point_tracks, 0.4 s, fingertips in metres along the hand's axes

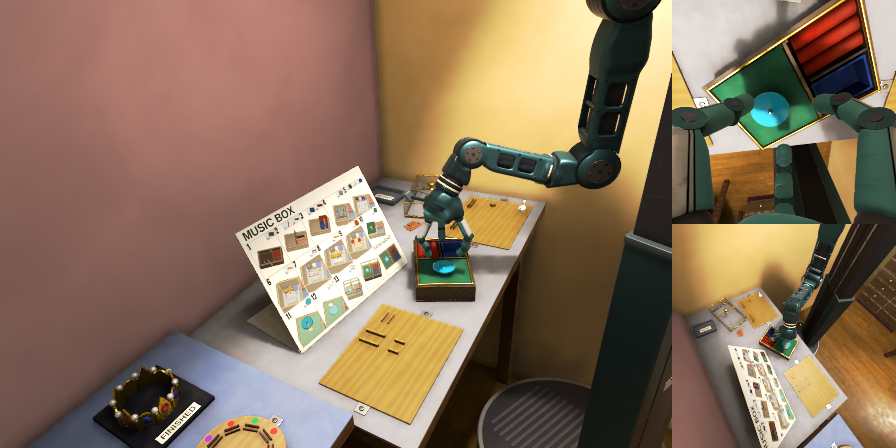R 265 53 1145, 13 82 56, 91 -33 27, 69, tips 0 -43 153, 37 21 152, -37 21 152. Base. Camera 734, -10 -87 -48
0: (442.3, 203.7, 1.078)
1: (427.0, 250.8, 1.133)
2: (457.4, 238.6, 1.157)
3 thumb: (0.000, -0.043, 0.153)
4 index: (0.037, 0.021, 0.152)
5 middle: (-0.037, 0.021, 0.152)
base: (0.000, 0.000, 0.000)

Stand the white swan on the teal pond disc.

0: (443.9, 202.3, 1.083)
1: (432.4, 248.6, 1.139)
2: (455.3, 237.8, 1.162)
3 thumb: (0.000, -0.031, 0.153)
4 index: (0.028, 0.016, 0.152)
5 middle: (-0.027, 0.015, 0.152)
